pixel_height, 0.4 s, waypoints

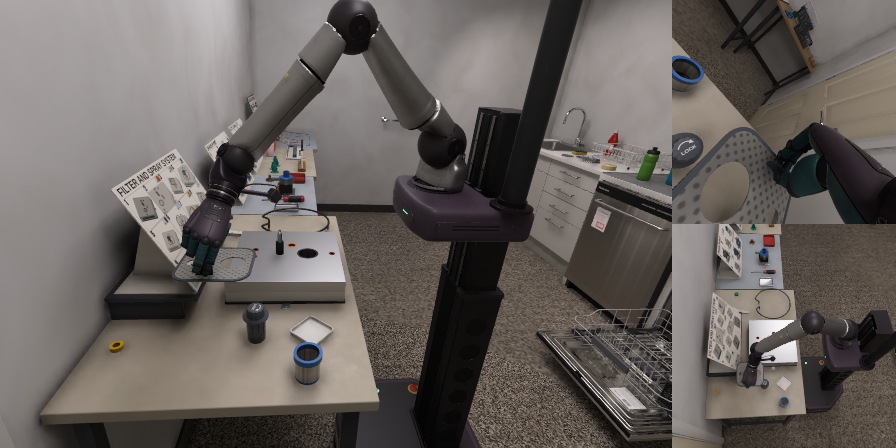R -250 381 626, -35 93 -3, 10 1 -99, 1, tips 14 37 124, 23 53 126, 5 52 125, -10 43 56, -22 42 50. Base. Camera 589, 2 40 92, 100 -6 0

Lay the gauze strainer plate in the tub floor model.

R244244208501499499499t501521492i498488495m500491496r500500500l500500500 B500500500
